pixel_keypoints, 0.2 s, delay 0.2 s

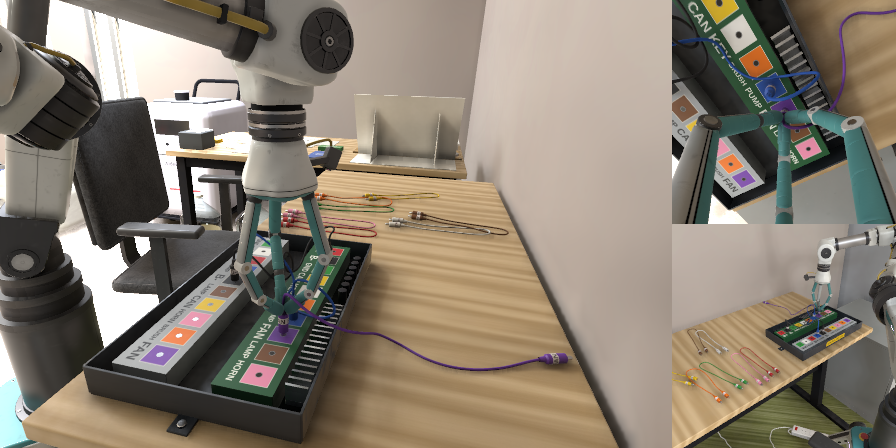R -65 98 489, -2 93 36, 28 35 -89, 2, tips 0 -8 199, 6 4 198, -6 4 198. Base. Camera 346, 2 -93 -36

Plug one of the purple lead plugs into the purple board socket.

R444494506445623501447634510t500511496i487492495m512493495
